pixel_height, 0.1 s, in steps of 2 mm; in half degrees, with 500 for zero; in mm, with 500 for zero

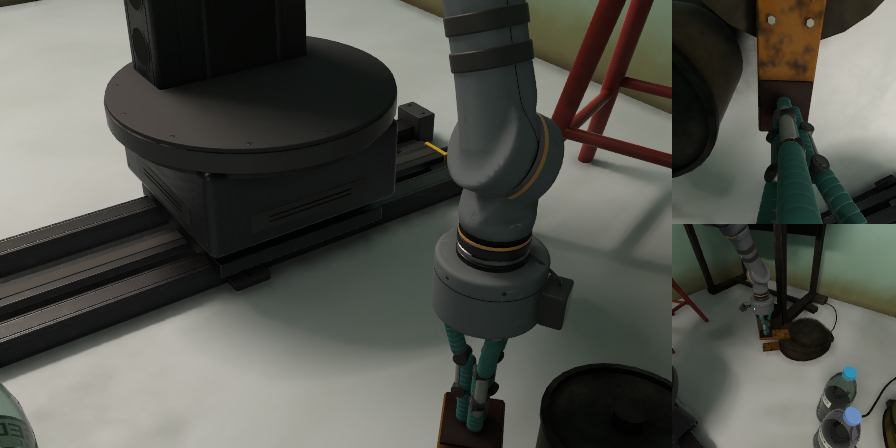R 139 599 577, 1 100 0, -83 1 -56, 2. Camera 727, 0 54 84, 100 0 0

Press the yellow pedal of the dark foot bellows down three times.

R475387086499500501498
